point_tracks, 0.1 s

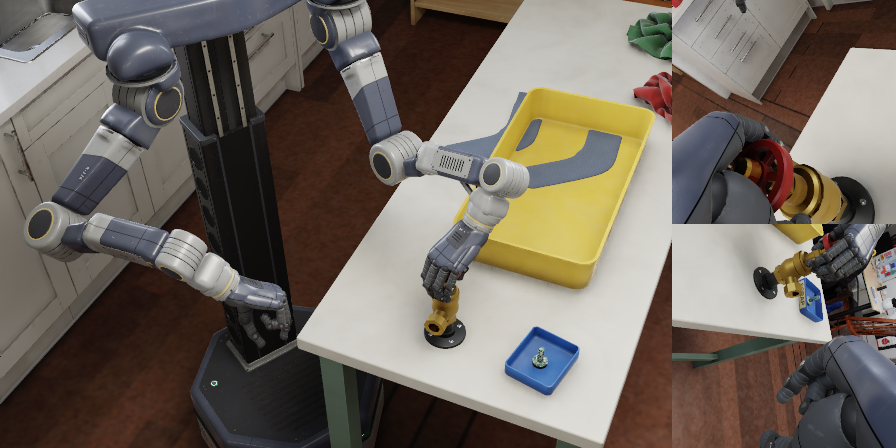R -114 199 1622, 19 90 39, 93 -29 22, 15, tips 15 26 124, 15 68 126, 7 43 74, -10 40 66, -21 39 60. L 211 109 1736, 8 74 67, 84 -41 35, 44, tips 16 -19 123, 21 -79 125, 4 -77 124, -13 -77 122, -28 -80 110. Base. Camera 1405, -7 -74 -67
0: (255.5, 276.0, 1.575)
1: (261.4, 338.6, 1.618)
2: (280.0, 332.3, 1.626)
3: (0.015, 0.026, 0.124)
4: (0.015, 0.068, 0.126)
5: (0.007, 0.043, 0.074)
6: (-0.010, 0.040, 0.066)
7: (-0.021, 0.039, 0.060)
10: (446.9, 234.5, 1.655)
11: (459.9, 273.3, 1.747)
12: (433.0, 287.9, 1.724)
13: (0.016, -0.019, 0.123)
14: (0.021, -0.079, 0.125)
15: (0.004, -0.077, 0.124)
16: (-0.013, -0.077, 0.122)
17: (-0.028, -0.080, 0.110)
base: (0.000, 0.000, 0.000)

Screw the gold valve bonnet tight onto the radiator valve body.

0: (255.6, 276.0, 1.575)
1: (261.6, 338.5, 1.618)
2: (280.0, 332.2, 1.626)
5: (0.006, 0.043, 0.074)
10: (446.0, 234.8, 1.656)
11: (455.7, 265.6, 1.764)
12: (435.0, 296.2, 1.709)
13: (0.015, -0.006, 0.124)
14: (0.021, -0.093, 0.125)
15: (0.004, -0.087, 0.125)
16: (-0.013, -0.088, 0.122)
17: (-0.028, -0.090, 0.109)
